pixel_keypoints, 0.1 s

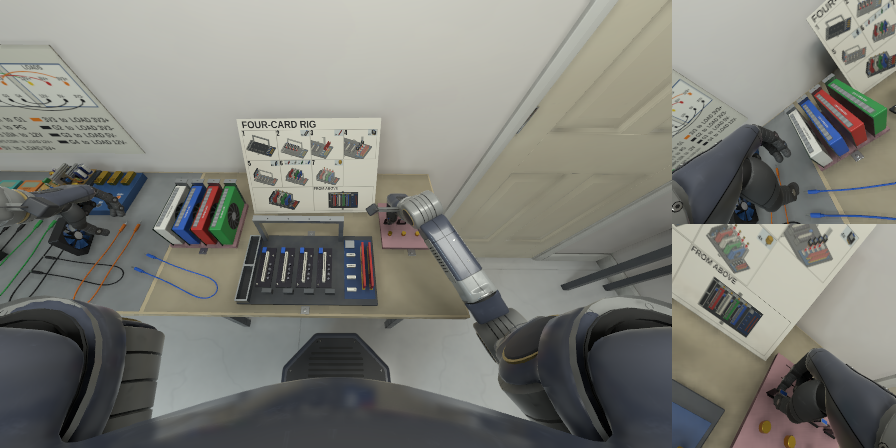R 174 -16 728, 0 54 84, 1 -84 54, 0, tips 15 39 124, 16 56 125, 6 44 72, -10 40 64, -21 39 58. L -531 -6 525, 0 54 84, 0 84 -54, 37, tips 15 -21 124, 24 -73 125, 7 -73 125, -10 -40 66, -22 -39 60. Base. Head 0 57. Camera 647, 0 -54 -84

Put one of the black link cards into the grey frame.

R562453490t502514495i502487495m500500497r500500497l501501497 L221443500266512496282478503t500500500i500500500m500500500r500500500l500500500 B500500500 E499500
